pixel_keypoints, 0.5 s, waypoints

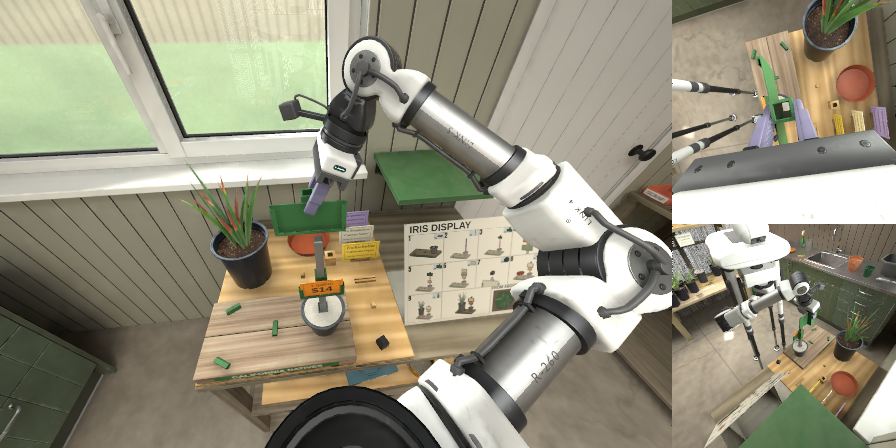R -46 -41 435, -42 70 58, -12 -67 73, 26. Base. Head 9 42. Camera 682, 0 -74 -67

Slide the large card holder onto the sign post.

R516373348482479393481468354
